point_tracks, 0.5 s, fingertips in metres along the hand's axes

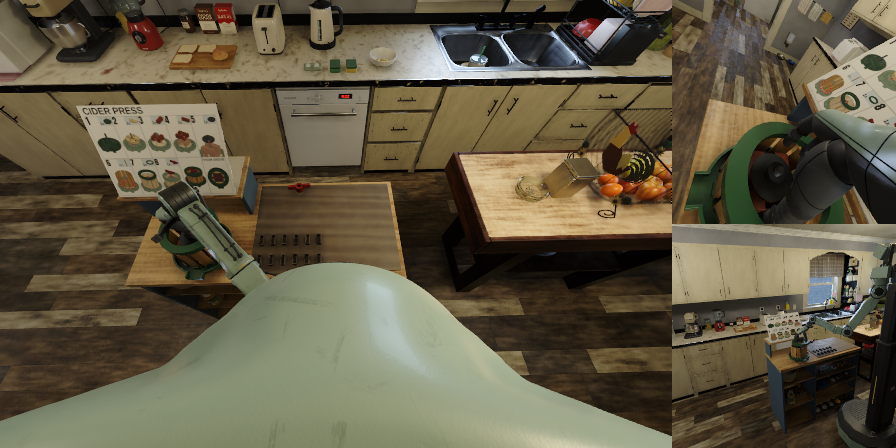R -494 27 827, 1 55 84, -86 -43 29, 53, tips 13 8 150, 29 121 148, 7 40 99, -19 123 145. Base. Camera 1743, 0 -50 -87
0: (164.6, 209.6, 0.726)
1: (193.4, 236.0, 0.816)
2: (178.2, 226.3, 0.837)
3 thumb: (0.013, 0.008, 0.150)
4 index: (0.029, 0.121, 0.148)
5 middle: (0.007, 0.040, 0.099)
6 ring: (-0.019, 0.123, 0.145)
base: (0.000, 0.000, 0.000)

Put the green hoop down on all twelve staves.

0: (159.5, 211.3, 0.731)
1: (193.4, 240.1, 0.817)
2: (169.0, 224.1, 0.850)
3 thumb: (0.016, -0.029, 0.140)
4 index: (0.034, 0.139, 0.142)
5 middle: (0.007, 0.041, 0.098)
6 ring: (-0.025, 0.140, 0.140)
